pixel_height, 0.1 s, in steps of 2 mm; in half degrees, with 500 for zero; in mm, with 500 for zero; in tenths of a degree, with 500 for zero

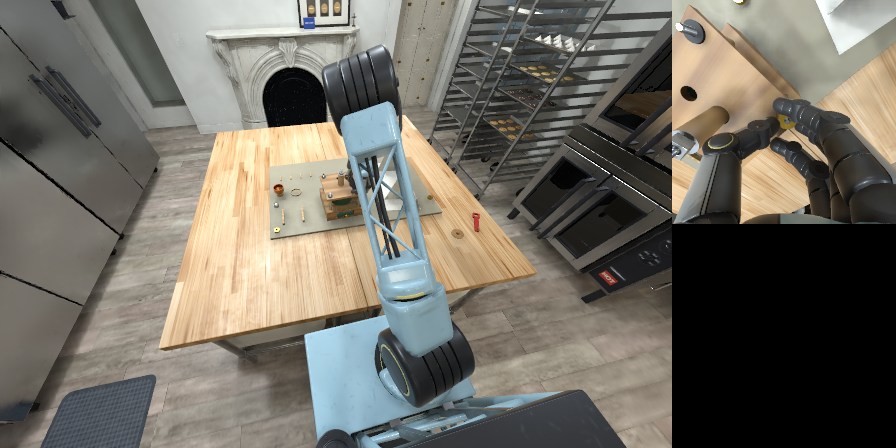R 104 703 796, 0 100 1, 83 1 -57, 18, tips 0 -17 175, 30 -5 173, 0 24 179, -30 -9 171. Base. Camera 1791, 0 77 64, 100 0 0

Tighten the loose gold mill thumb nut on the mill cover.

R357188543499498500500t500500499i500502501m500500500r500501500 B500500500
